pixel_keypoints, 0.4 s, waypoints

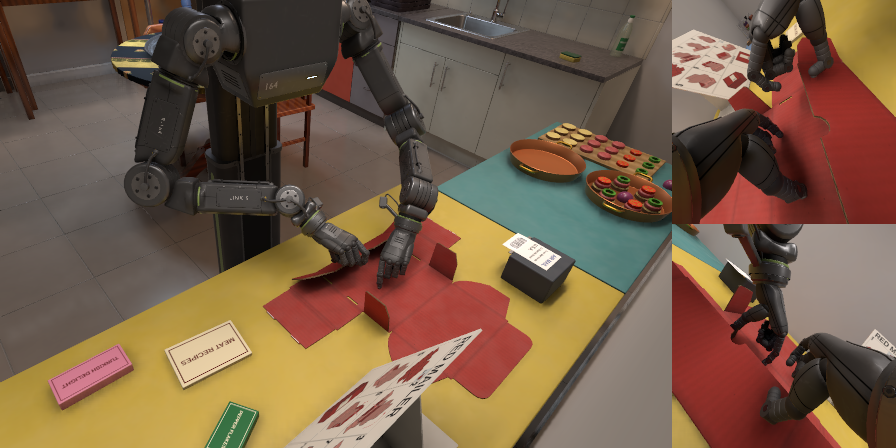R 36 95 985, 28 86 42, 83 0 -55, 23, tips 18 15 90, 13 65 92, 5 37 63, -8 34 56, -18 33 50. L 119 118 1023, -7 79 60, 45 -51 73, 46, tips 10 0 104, 12 -80 104, 5 -37 63, -8 -34 56, -18 -33 50. Base. Camera 718, 8 -79 -61

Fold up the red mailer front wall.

R501501502506567503525570500t492499502i499501501m500500499r500499499l500500500 L556519507552567501544587512t507491501i501509501m500500499r500499500l500500500 B500500500
